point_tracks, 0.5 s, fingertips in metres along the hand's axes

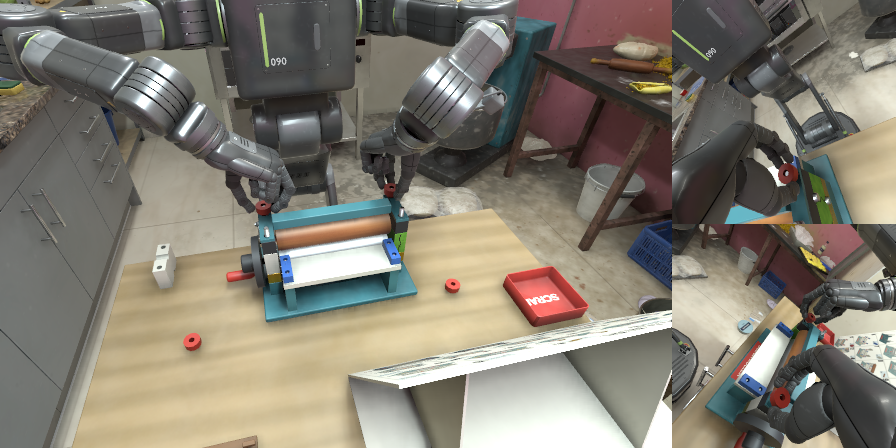R -120 -32 614, 1 77 64, 97 -17 19, 23, tips 17 27 123, 24 65 125, 6 66 125, -10 40 59, -22 40 53. L 97 -64 647, 1 77 64, 41 59 -70, 23, tips 16 -29 124, 24 -66 125, 6 -67 125, -10 -41 58, -22 -41 53. Base. Camera 1429, -1 -76 -64
0: (250.1, 136.2, 0.537)
1: (247.9, 205.5, 0.610)
2: (274.6, 201.2, 0.618)
3 thumb: (0.017, 0.027, 0.123)
4 index: (0.024, 0.065, 0.125)
5 middle: (0.006, 0.066, 0.125)
6 ring: (-0.010, 0.040, 0.059)
7 little: (-0.022, 0.040, 0.053)
10: (398.7, 120.3, 0.570)
11: (398.0, 192.5, 0.632)
12: (385.4, 179.7, 0.662)
13 thumb: (0.016, -0.029, 0.124)
14 index: (0.024, -0.066, 0.125)
15 middle: (0.006, -0.067, 0.125)
16 ring: (-0.010, -0.041, 0.058)
17 little: (-0.022, -0.041, 0.053)
base: (0.000, 0.000, 0.000)

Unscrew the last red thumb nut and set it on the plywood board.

0: (249.3, 136.3, 0.537)
1: (254.4, 204.7, 0.611)
2: (268.1, 201.7, 0.617)
3 thumb: (0.017, 0.046, 0.118)
4 index: (0.023, 0.056, 0.122)
5 middle: (0.006, 0.057, 0.122)
6 ring: (-0.010, 0.040, 0.061)
7 little: (-0.021, 0.040, 0.056)
10: (398.1, 120.6, 0.569)
11: (395.8, 189.6, 0.639)
12: (387.8, 183.0, 0.654)
13 thumb: (0.016, -0.046, 0.120)
14 index: (0.023, -0.058, 0.123)
15 middle: (0.006, -0.059, 0.123)
16 ring: (-0.010, -0.041, 0.062)
17 little: (-0.021, -0.039, 0.057)
